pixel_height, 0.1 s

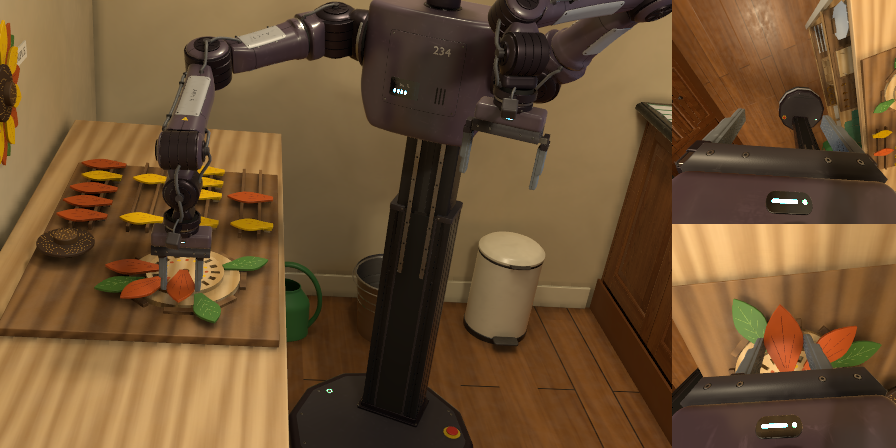R -216 899 1406, 0 100 0, -100 0 -7, 54. L 334 559 1304, 0 100 0, -93 0 37, 110. Base. Camera 980, 5 46 88, 99 -10 0

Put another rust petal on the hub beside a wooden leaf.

R180288069500500500488 L497172422 B500500500
